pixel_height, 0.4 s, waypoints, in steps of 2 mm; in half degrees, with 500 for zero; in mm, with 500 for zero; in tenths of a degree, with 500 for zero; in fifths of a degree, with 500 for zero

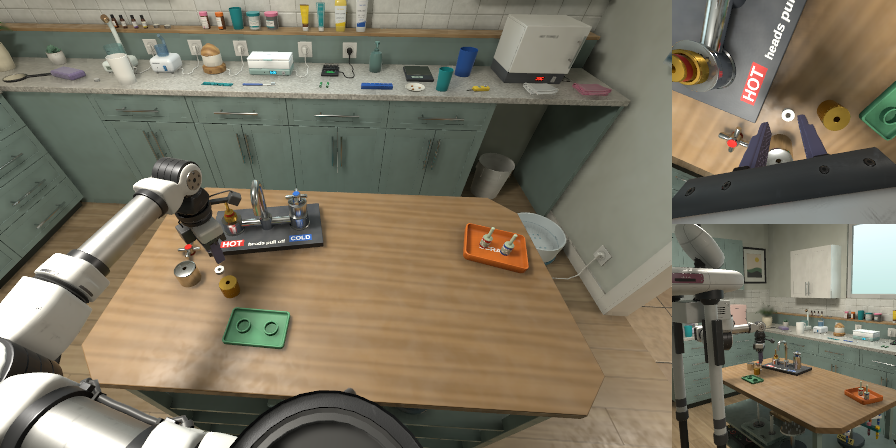R -291 552 444, 0 100 1, 71 1 -71, 38. Base. Head -4 46. Camera 1467, 0 72 70, 100 0 0

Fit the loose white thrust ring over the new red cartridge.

R218267432500498500500 B500500500
